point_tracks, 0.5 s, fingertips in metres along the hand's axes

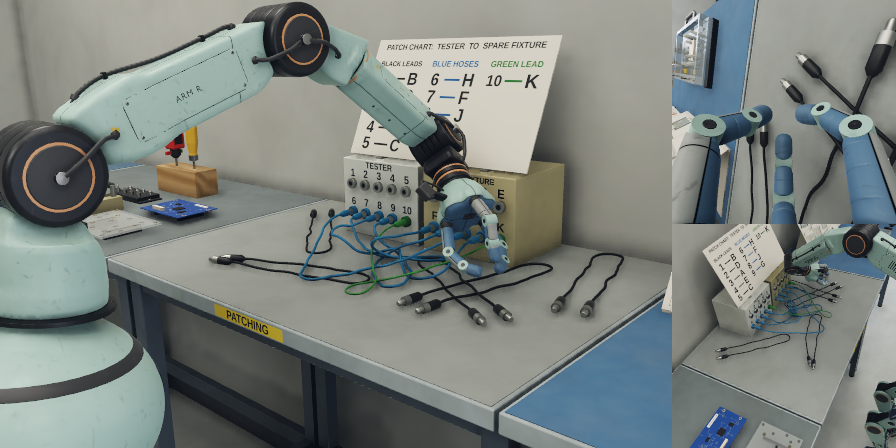R 233 59 1093, 24 79 -57, -14 61 78, 27, tips 0 -21 146, 19 10 146, -19 10 147. Base. Camera 415, -4 -96 -26
0: (461.0, 200.9, 1.161)
1: (492.8, 252.7, 1.075)
2: (483.5, 270.0, 1.111)
3 thumb: (0.000, -0.021, 0.146)
4 index: (0.019, 0.010, 0.146)
5 middle: (-0.019, 0.010, 0.147)
base: (0.000, 0.000, 0.000)

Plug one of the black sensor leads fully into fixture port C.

0: (470.0, 217.1, 1.135)
1: (499.9, 271.9, 1.048)
2: (491.5, 288.3, 1.083)
3 thumb: (0.000, -0.020, 0.146)
4 index: (0.018, 0.010, 0.146)
5 middle: (-0.018, 0.010, 0.147)
